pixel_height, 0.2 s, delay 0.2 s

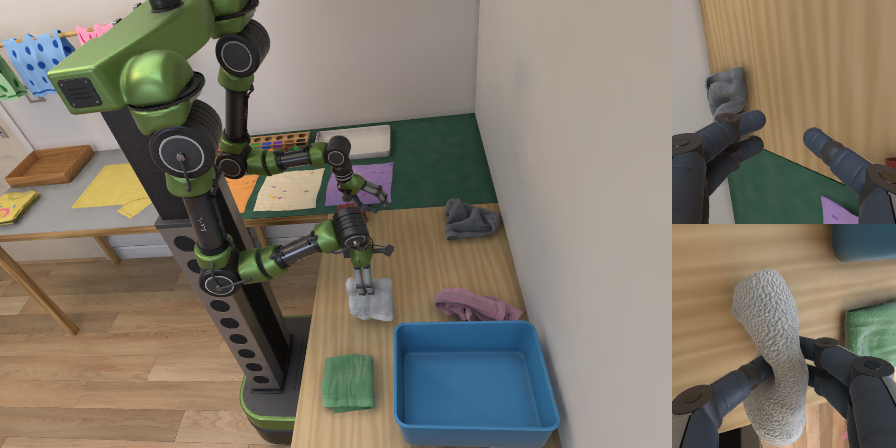R -73 932 773, 2 96 -27, -9 -26 -96, 7, tips 0 -12 143, 12 12 146, -12 12 146. L -21 951 1124, 66 72 -21, -69 69 22, 30, tips 0 24 146, 12 -23 147, -12 -24 147. Base. Camera 1062, -11 66 74, 99 17 0

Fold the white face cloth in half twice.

R355302130492500500493t500506498i500494498m500494498 L377205111500500500501t500500500i500500500m500500500 B500500500
